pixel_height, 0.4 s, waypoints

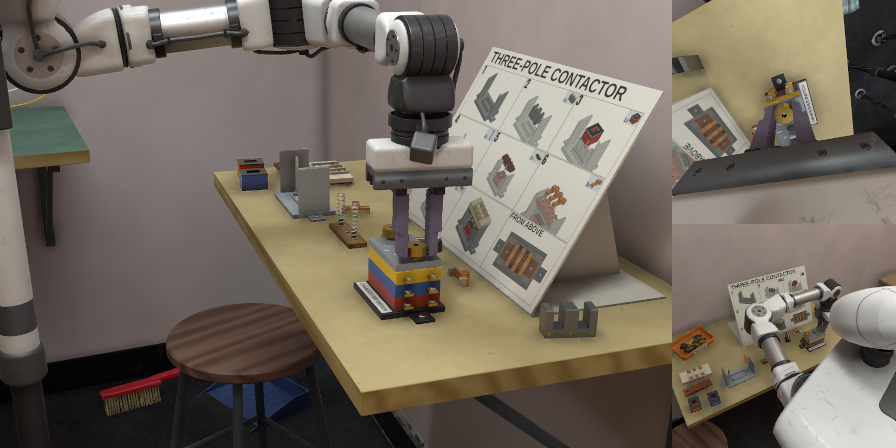R 92 341 923, 0 100 -1, -98 0 -18, 24. Base. Camera 424, 0 32 95, 100 0 0

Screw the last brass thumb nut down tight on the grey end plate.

R414242084500606499491 B500500500
